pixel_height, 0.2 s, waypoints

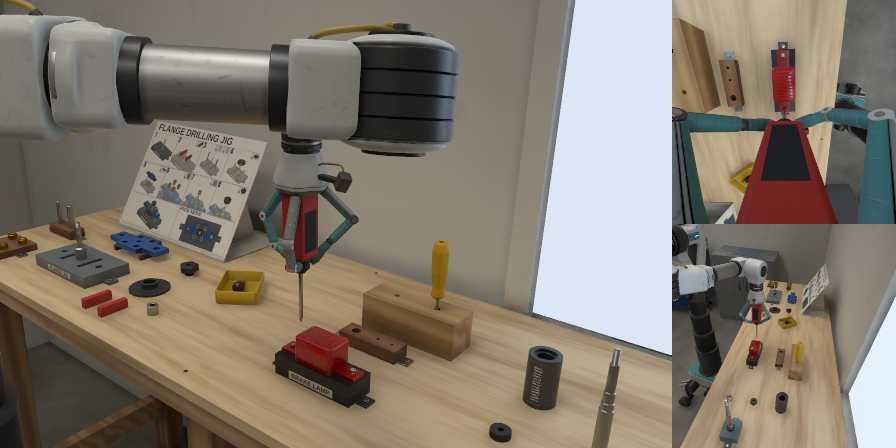R -46 398 909, 0 100 0, -94 0 -33, 26, tips 0 -19 167, 17 10 167, -17 9 167. Base. Camera 567, 1 32 95, 100 -2 0

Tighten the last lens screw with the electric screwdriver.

R331283175500501500485t500515491i483490489m518491489 B500500500
